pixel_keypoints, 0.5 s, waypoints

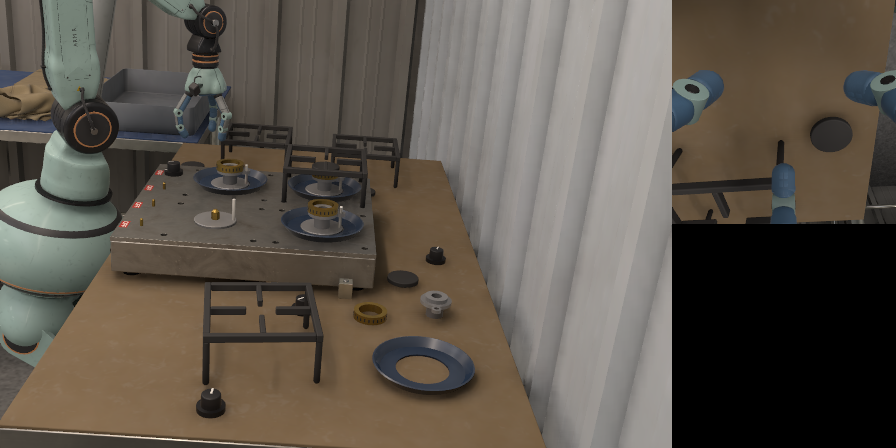R -302 -216 1882, -5 93 35, -79 -25 55, 83, tips 0 -50 147, 42 25 147, -43 24 146. Base. Camera 659, 7 -93 -37

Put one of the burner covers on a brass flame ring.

R360317566376394569342381563t500500500i500500500m500500500 B500500500
